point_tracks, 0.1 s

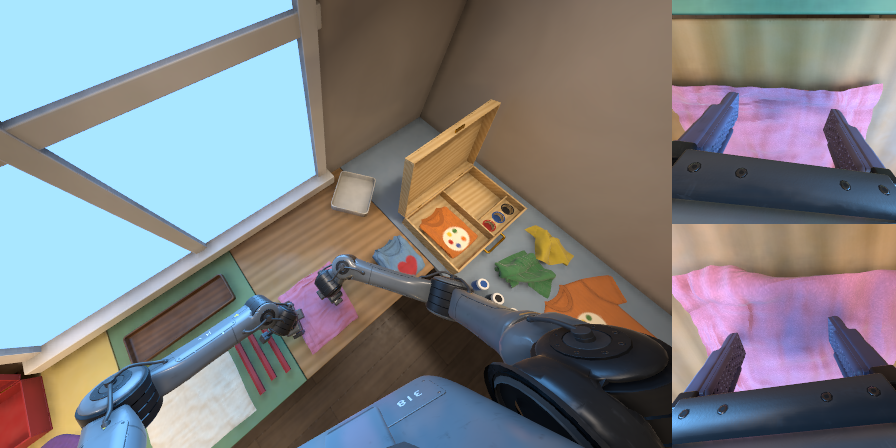R -24 267 885, 0 40 92, 61 73 -31, 90. L -153 358 844, 2 38 93, -45 -82 34, 92. Base. Head -25 67. Camera 966, 0 -40 -92
0: (328.3, 286.2, 0.775)
1: (320.9, 279.2, 0.903)
2: (337.5, 302.1, 0.868)
10: (287.6, 318.6, 0.733)
11: (288.7, 304.0, 0.863)
12: (300.4, 332.8, 0.825)
base: (0.000, 0.000, 0.000)
head: (-0.429, 1.162)

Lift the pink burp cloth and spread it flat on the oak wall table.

0: (328.2, 290.0, 0.776)
1: (320.6, 282.3, 0.904)
2: (337.6, 305.8, 0.868)
10: (291.0, 319.2, 0.738)
11: (289.9, 305.5, 0.867)
12: (304.4, 333.1, 0.830)
